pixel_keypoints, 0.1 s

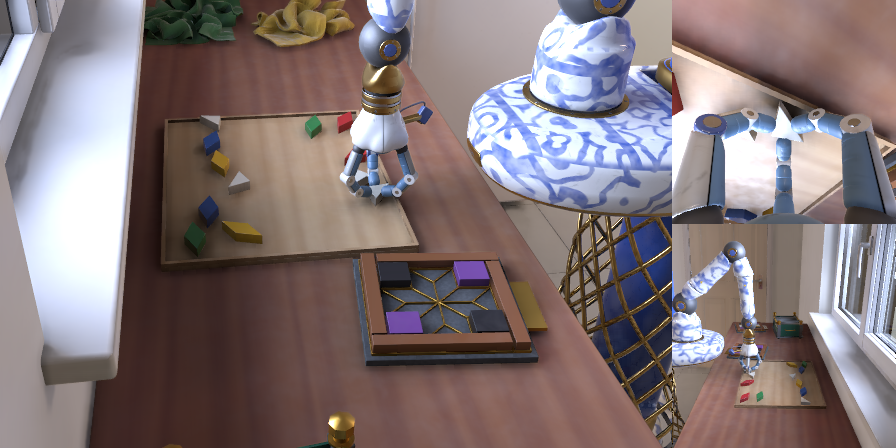R 64 -51 1282, -3 84 54, 9 54 -84, 20, tips 0 -19 132, 15 9 133, -15 9 133. Base. Camera 667, 3 -84 -54

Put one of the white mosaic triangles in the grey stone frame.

R542351500538446495539458505t500502499i497499499m502499498 B500500500
